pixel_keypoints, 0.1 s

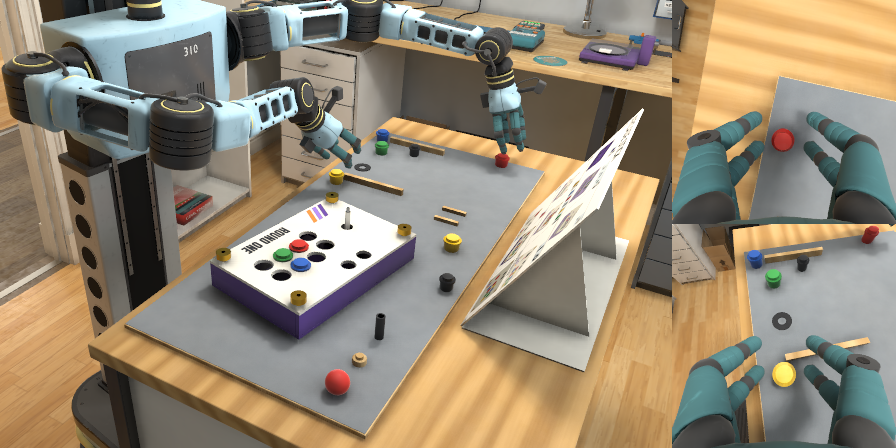R 10 -154 1419, 42 37 83, 76 36 -55, 45, tips 18 -31 131, 19 31 131, -19 31 131, -19 -31 131. L 401 -188 1508, 29 87 40, -31 48 -82, 45, tips 19 31 131, 19 -30 131, -19 -31 131, -19 31 131. Base. Camera 679, 3 -86 -52

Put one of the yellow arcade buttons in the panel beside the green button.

R478365508491398509516413506t500500500i500500500m500500500r500500500 L664300500673384498676366502t500500500i500501500m500500500r500499500 B500500500
